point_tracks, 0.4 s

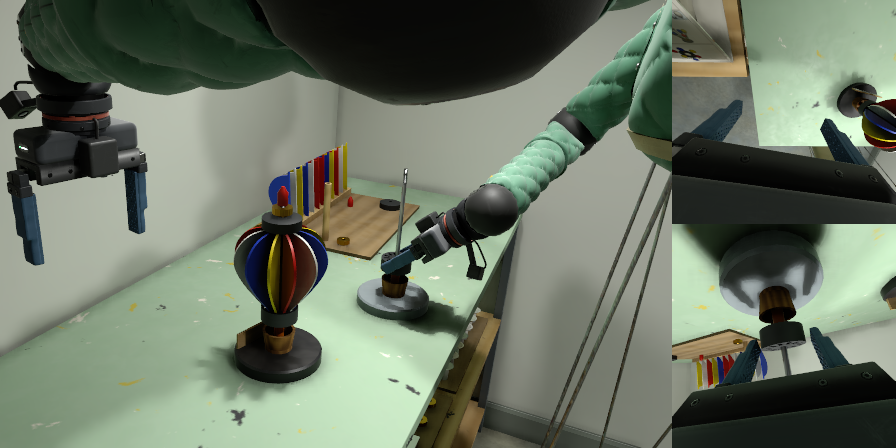R 117 67 1119, -70 44 57, -50 28 -82, 70. L -269 13 645, -5 93 36, 61 -25 75, 110. Base. Camera 547, 6 -93 -35
0: (448.3, 231.3, 1.051)
1: (406.5, 251.0, 1.156)
2: (387.1, 266.7, 1.082)
10: (76.5, 125.5, 0.602)
11: (138.8, 219.9, 0.694)
12: (28.3, 252.0, 0.596)
base: (0.000, 0.000, 0.000)

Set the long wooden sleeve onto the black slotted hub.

0: (471.0, 214.0, 1.028)
1: (425.7, 236.2, 1.130)
2: (408.6, 250.0, 1.062)
10: (76.9, 125.2, 0.602)
11: (139.1, 219.8, 0.694)
12: (28.5, 251.8, 0.596)
